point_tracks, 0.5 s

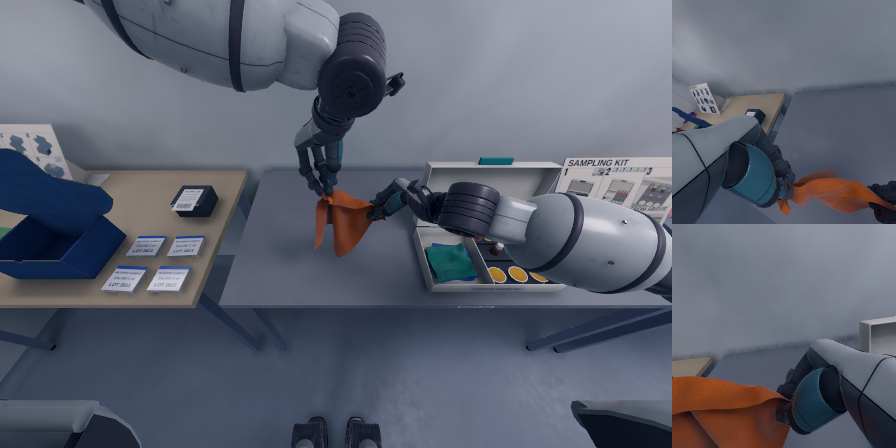R 100 -35 611, -64 39 66, 21 -74 64, 0, tips 20 49 153, 32 62 155, 5 59 154. L -24 -86 498, 10 73 67, 71 42 -56, 0, tips 20 -48 154, 31 -63 155, 6 -61 154. Base. Head 0 50. Camera 670, 0 -64 -77
0: (409.5, 188.7, 0.532)
1: (371.2, 212.9, 0.604)
2: (372.0, 207.8, 0.617)
3: (0.020, 0.049, 0.153)
4: (0.032, 0.062, 0.155)
5: (0.005, 0.059, 0.154)
10: (315.4, 129.4, 0.417)
11: (327.2, 185.6, 0.492)
12: (321.1, 182.7, 0.504)
13: (0.020, -0.048, 0.154)
14: (0.031, -0.063, 0.155)
15: (0.006, -0.061, 0.154)
base: (0.000, 0.000, 0.000)
head: (0.000, 0.873)

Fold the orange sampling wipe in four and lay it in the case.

0: (417.4, 179.6, 0.499)
1: (383.3, 214.0, 0.573)
2: (383.1, 208.7, 0.586)
3: (0.025, 0.079, 0.140)
4: (0.028, 0.041, 0.145)
5: (0.007, 0.051, 0.149)
10: (317.1, 136.6, 0.418)
11: (326.9, 193.4, 0.488)
12: (322.4, 189.6, 0.501)
13: (0.025, -0.081, 0.140)
14: (0.028, -0.041, 0.145)
15: (0.007, -0.052, 0.149)
head: (-0.002, 0.873)
